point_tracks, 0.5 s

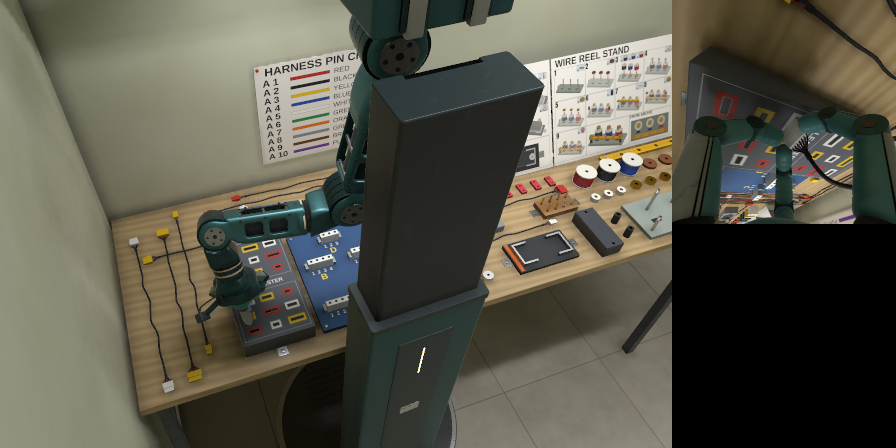R -196 178 1295, 6 46 89, -31 -84 45, 23, tips 0 -10 130, 22 13 139, -21 12 138. Base. Camera 1924, 2 -67 -75
0: (234.3, 283.6, 1.188)
1: (248.2, 312.6, 1.285)
2: (243.5, 295.0, 1.305)
3: (0.000, -0.010, 0.130)
4: (0.022, 0.013, 0.139)
5: (-0.021, 0.012, 0.138)
base: (0.000, 0.000, 0.000)

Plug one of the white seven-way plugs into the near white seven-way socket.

0: (241.7, 292.7, 1.182)
1: (248.6, 308.5, 1.293)
2: (244.4, 296.7, 1.300)
4: (-0.003, -0.002, 0.120)
5: (0.003, -0.001, 0.120)
